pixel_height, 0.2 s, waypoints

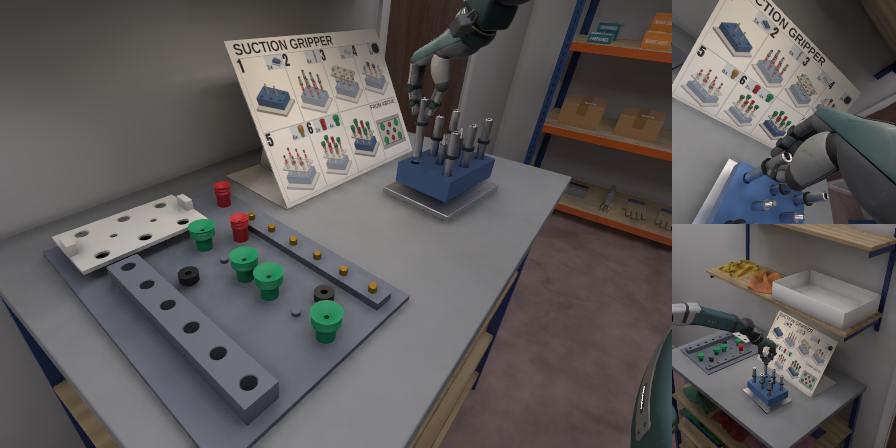R 166 191 692, 0 100 0, -54 0 84, 8, tips 16 33 124, 24 57 126, 6 55 126. Base. Camera 365, 3 54 84, 100 -5 0

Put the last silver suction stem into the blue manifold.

R422111168501498500492t501510497i499494498m500495498 B500500501
